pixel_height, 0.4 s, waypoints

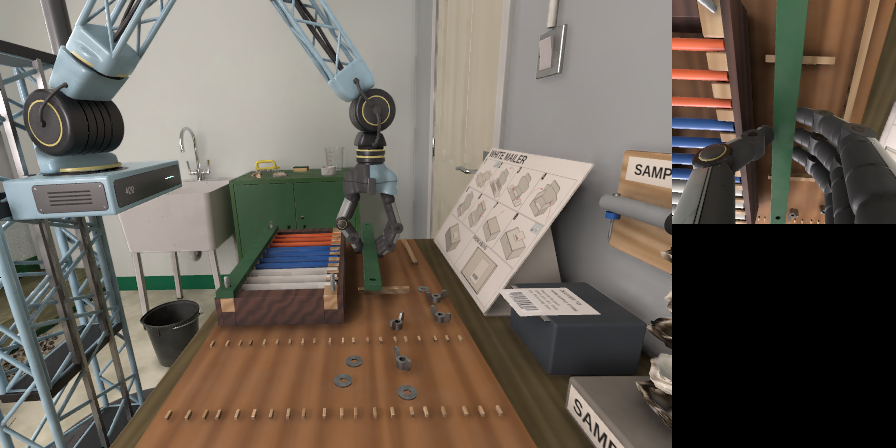R 63 250 732, -3 100 0, 100 3 -5, 24, tips 0 -25 175, 30 23 178, 0 22 178, -30 22 178. Camera 322, -1 27 96, 100 5 0

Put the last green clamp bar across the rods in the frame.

R353225124500497500485t500518493i500490497m500490497r500490497
